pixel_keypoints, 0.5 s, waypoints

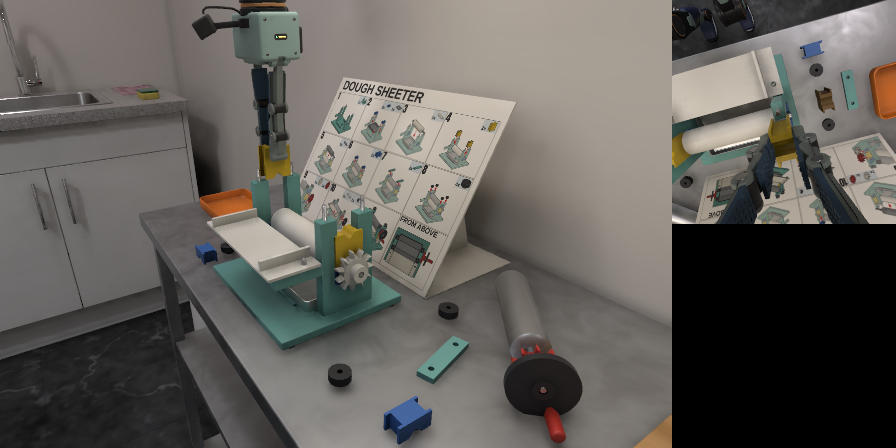R -96 -121 707, 2 92 40, -55 -33 77, 22. Base. Camera 1171, -2 -92 -40

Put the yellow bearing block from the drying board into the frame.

R433290519441412530435408505 B500500500
